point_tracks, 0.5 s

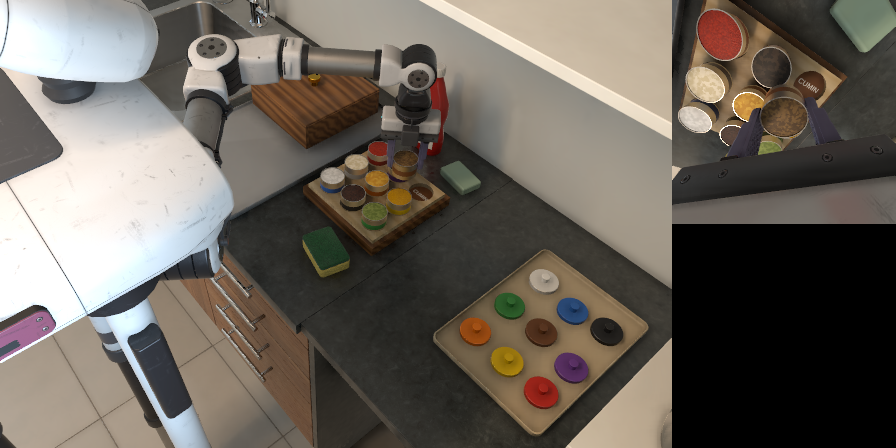R 144 -130 1239, -2 67 74, 99 9 -6, 51. Base. Camera 951, 1 -67 -75
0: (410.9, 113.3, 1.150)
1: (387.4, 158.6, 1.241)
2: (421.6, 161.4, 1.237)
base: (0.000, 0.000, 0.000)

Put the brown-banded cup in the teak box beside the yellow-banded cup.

0: (431.7, 119.9, 1.147)
1: (409.3, 165.0, 1.238)
2: (439.1, 167.4, 1.234)
